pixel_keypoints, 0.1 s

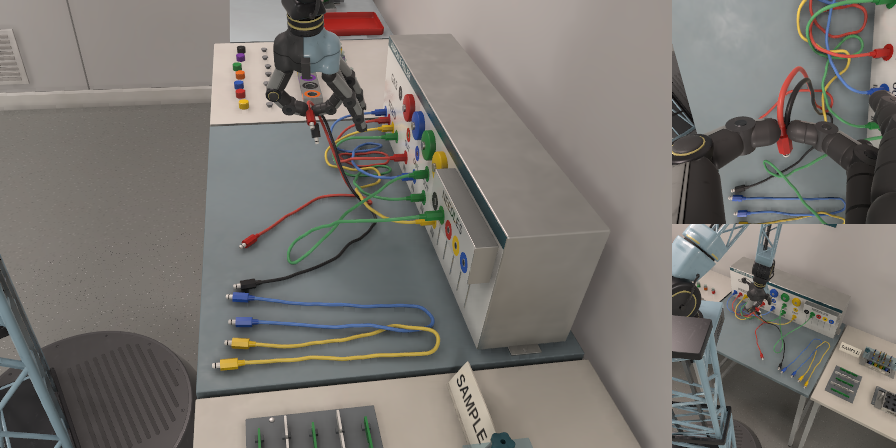R -48 -208 1092, 1 65 76, 100 -1 -1, 5, tips 0 -15 158, 30 95 177, 0 13 161, -30 94 177. Camera 1566, 3 -79 -62

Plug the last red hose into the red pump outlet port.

R475245508478329506487324509t500523483i500500500m500462468r500500500
